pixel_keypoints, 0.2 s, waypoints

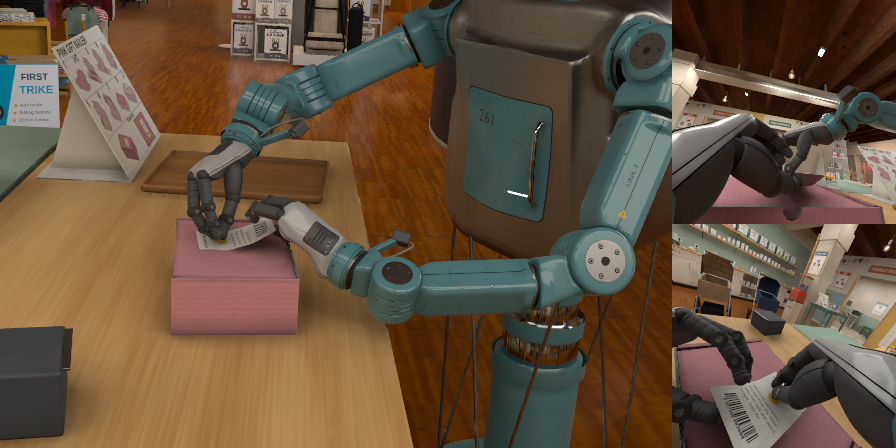R -170 9 1344, 6 99 -9, -74 -2 -67, 0, tips 15 42 124, 22 52 125, 4 48 124. L -95 -4 1334, -61 -7 79, 59 63 51, 24, tips 15 -27 125, 21 -66 126, 4 -65 125. Base. Camera 1310, 6 -95 -31

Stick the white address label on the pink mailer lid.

R378390501388511501377512501t500502499i500498500m500501501 L484504499443507498427482500t500499500i500500500m500500500 B500500500
